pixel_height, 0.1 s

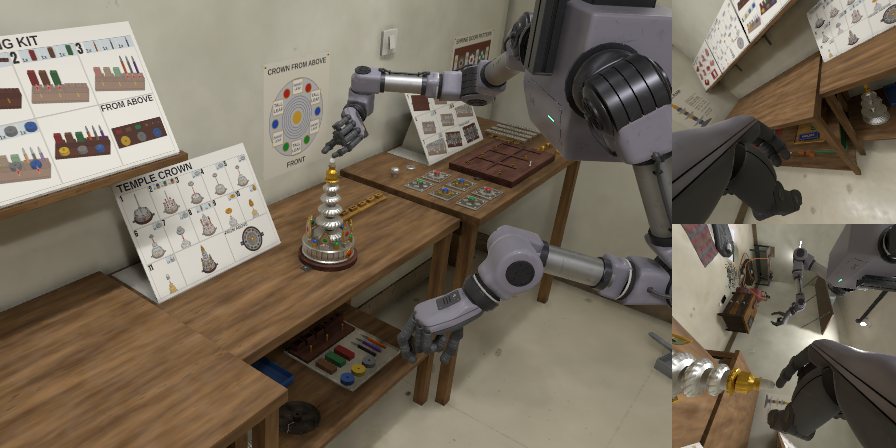R 16 584 1568, -71 47 -53, 48 -23 -85, 17, tips 15 24 125, 22 68 126, 5 43 74, -11 40 66, -27 37 59. L 193 691 884, -6 100 -6, 100 5 -4, 40, tips 15 -19 124, 23 -75 125, 5 -74 125, -11 -40 66, -27 -38 59. Base. Camera 888, 2 45 89, 100 -5 0

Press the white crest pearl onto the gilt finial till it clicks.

R331136338497500496517t500489500i502516499m500500499r500500500l500500499 L428353197500500500501t500500500r500500500l500500499 B500500500
